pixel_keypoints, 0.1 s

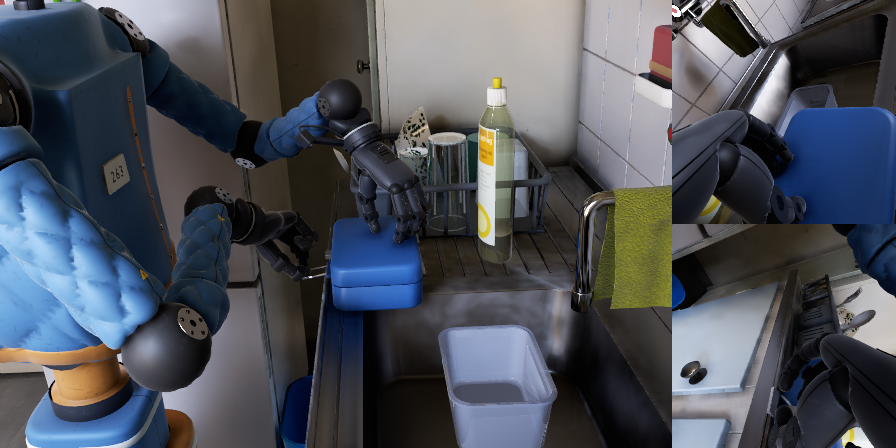R -47 73 1148, 66 70 27, 18 -50 85, 6, tips 17 30 107, 25 62 109, 6 44 75, -13 40 66. L 84 7 1121, 7 92 38, -72 -21 66, 38, tips 17 -20 123, 26 -74 124, 6 -75 125, -15 -75 121. Camera 526, -7 -92 -38

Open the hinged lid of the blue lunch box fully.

R418476489464566486472542499t500486501i501516500m500500500r500500500 L548399500536500502566513499t500501500i499501500m500500500r500500500
